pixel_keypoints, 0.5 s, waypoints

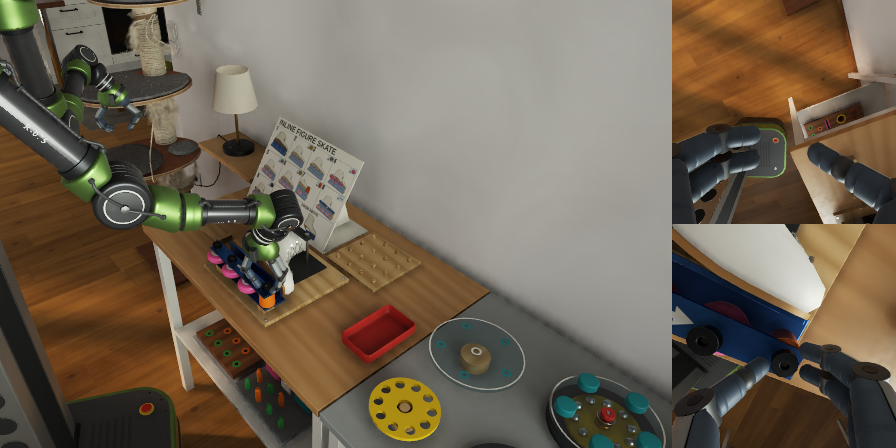R -174 149 1294, 4 84 54, 95 13 -27, 28, tips 0 -23 146, 12 22 147, -12 22 147. L -690 -300 1674, -3 83 56, 98 -10 19, 38, tips 0 28 129, 12 -27 131, -12 -27 130. Base. Camera 960, 3 -83 -56

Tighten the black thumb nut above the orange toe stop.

R425532493422598479436579517t500501500i500500500m500500500 L278306500t500499500i500500500m500500500 B500500500
